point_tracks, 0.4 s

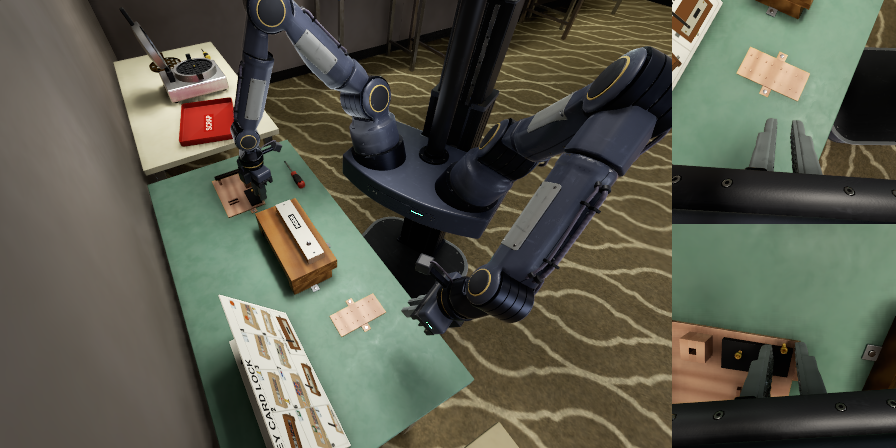R -243 -97 1071, 1 65 76, 70 54 -47, 21. L 154 171 681, -37 32 87, 65 -58 49, 13. Base. Camera 783, -1 -65 -76
0: (251.9, 163.5, 0.979)
1: (255.5, 189.6, 1.080)
2: (263.1, 196.1, 1.061)
10: (450.3, 300.2, 0.576)
11: (415.0, 301.2, 0.689)
12: (406.1, 312.7, 0.673)
base: (0.000, 0.000, 0.000)

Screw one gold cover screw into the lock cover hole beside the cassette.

0: (252.2, 164.7, 0.982)
1: (257.7, 192.2, 1.078)
2: (261.5, 195.4, 1.069)
10: (450.3, 300.1, 0.576)
11: (415.1, 301.1, 0.689)
12: (406.1, 312.6, 0.673)
